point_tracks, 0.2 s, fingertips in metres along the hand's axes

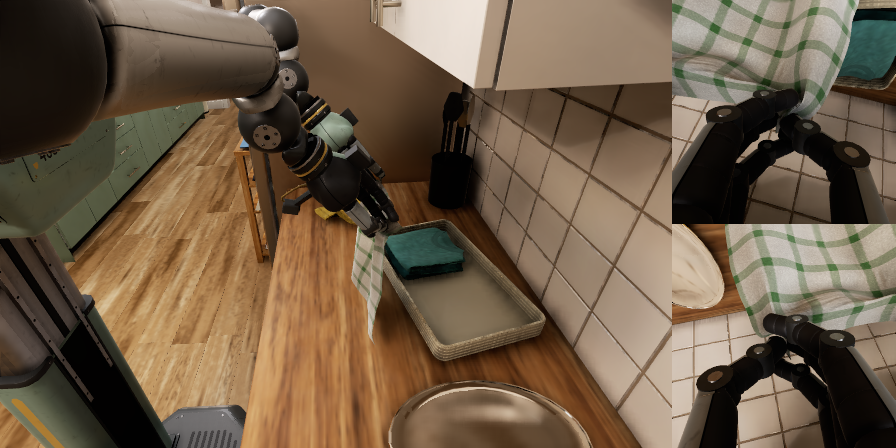R 69 -5 574, 65 52 56, -8 -68 73, 0, tips 0 -7 144, 23 -7 143, 0 8 149, -23 -5 144. L 66 -84 693, 65 71 27, 1 -36 93, 0, tips 0 6 144, 23 2 144, 0 -12 148, -23 6 143. Base. Camera 1524, -4 -83 -55
0: (329.0, 175.4, 0.507)
1: (379.4, 224.3, 0.566)
2: (377.2, 215.9, 0.581)
3 thumb: (0.000, -0.007, 0.144)
4 index: (0.023, -0.007, 0.143)
5 middle: (0.000, 0.008, 0.149)
6 ring: (-0.023, -0.005, 0.144)
10: (328.4, 131.0, 0.660)
11: (368.9, 178.1, 0.702)
12: (369.8, 180.7, 0.683)
13 thumb: (0.000, 0.006, 0.144)
14 index: (0.023, 0.002, 0.144)
15 middle: (0.000, -0.012, 0.148)
16 ring: (-0.023, 0.006, 0.143)
base: (0.000, 0.000, 0.000)

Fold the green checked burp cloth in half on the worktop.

3 thumb: (0.000, 0.003, 0.139)
4 index: (0.023, -0.006, 0.144)
5 middle: (0.000, -0.007, 0.143)
6 ring: (-0.023, -0.006, 0.143)
13 thumb: (0.000, -0.007, 0.137)
14 index: (0.023, 0.004, 0.143)
15 middle: (0.000, 0.003, 0.142)
